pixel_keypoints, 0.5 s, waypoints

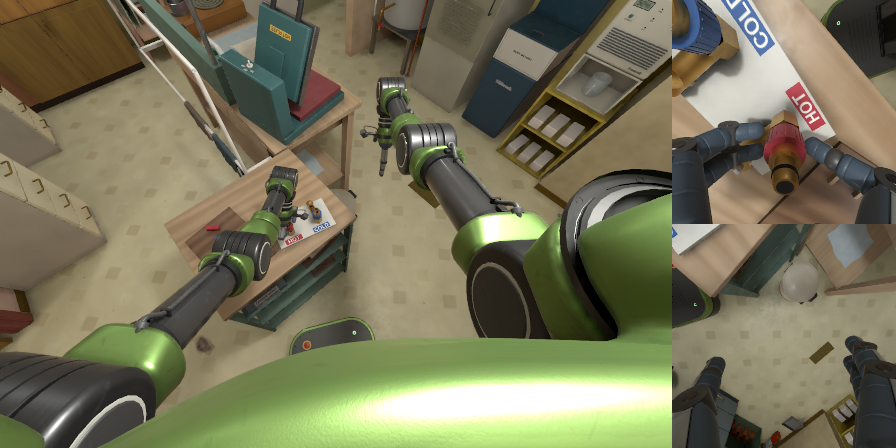R 164 -256 961, -1 34 94, -3 -94 34, 126, tips 0 -75 146, 12 74 147, -12 74 147. L -180 13 994, -1 43 90, -23 88 -42, 38, tips 0 28 129, 12 -27 131, -12 -26 131. Base. Camera 956, 0 -44 -90

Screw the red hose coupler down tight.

R549364500 L447482499457509505448499492t500500500i500500500m500500500 B500500500
